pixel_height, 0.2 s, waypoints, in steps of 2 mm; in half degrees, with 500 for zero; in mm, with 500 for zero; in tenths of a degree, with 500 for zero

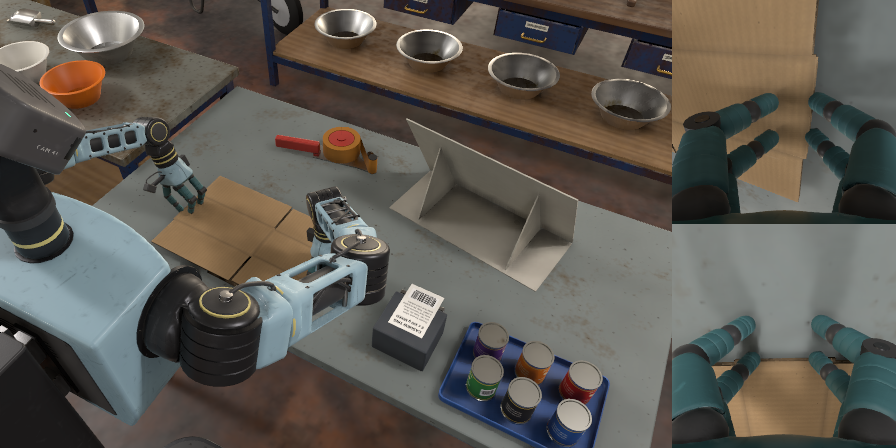R -24 1043 817, 3 100 -2, -51 0 -86, 45, tips 19 -31 131, 19 31 131, -19 31 131, -19 -31 131. L -382 1020 1024, 28 94 -17, -82 33 48, 24, tips 18 28 130, 19 -12 127, -19 -12 127, -19 28 130. Base. Camera 1839, -1 73 68, 100 1 0

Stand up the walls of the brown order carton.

R328272397501499500501t500500500i500500500m500501500r500498500 L194202415499500499495t500493499i500496502m500496502r500489498 B500500500
